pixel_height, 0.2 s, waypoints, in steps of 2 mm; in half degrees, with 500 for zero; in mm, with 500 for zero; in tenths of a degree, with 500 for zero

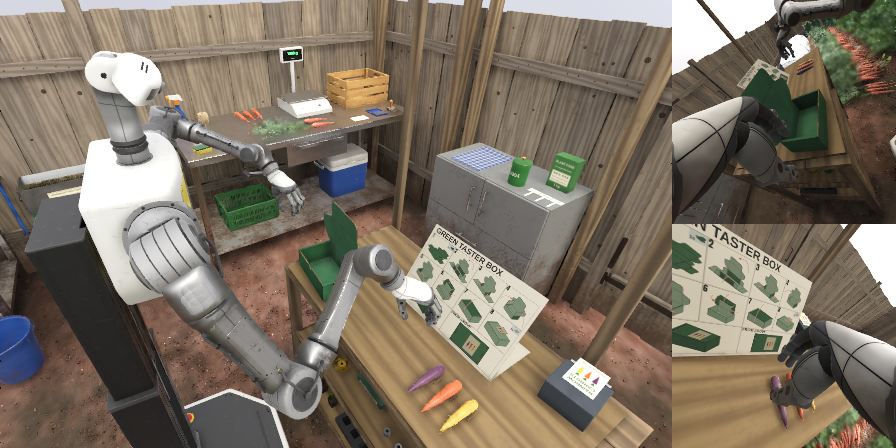R 221 779 693, 9 100 0, 99 -9 -13, 43, tips 14 21 135, 25 81 135, 7 81 136, -11 81 131. L -176 755 1179, 14 99 -10, -80 17 58, 47, tips 13 -19 134, 25 -82 135, 6 -83 135, -12 -83 131. Base. Camera 1822, 0 57 82, 100 0 0

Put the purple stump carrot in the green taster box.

R419320517500519500501t500500500i500500500m500500500r500500500 L287209533500500500499t500500499i500499500m500500500r500500500 B500500500
